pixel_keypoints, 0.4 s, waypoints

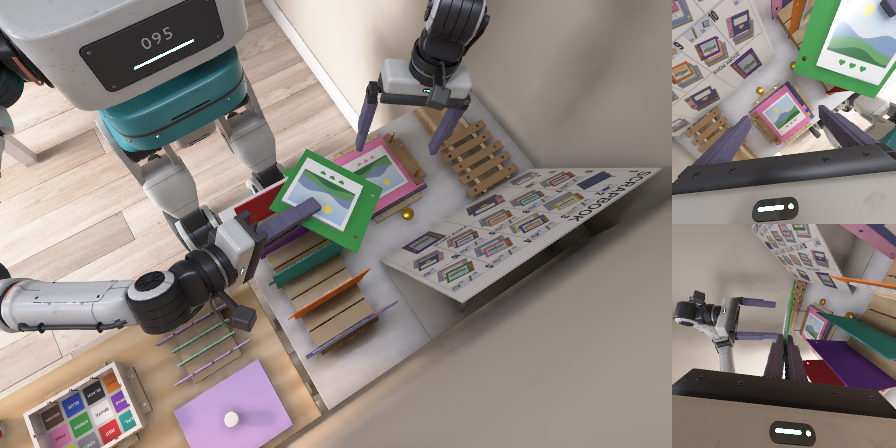R -41 -23 659, 68 -46 57, -31 53 79, 5. L 111 -143 750, -15 48 87, -99 -2 -16, 126. Base. Camera 859, 4 -33 -94

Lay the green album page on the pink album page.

R445504556500448554497459547 L559323442492376449569428430 B500500500
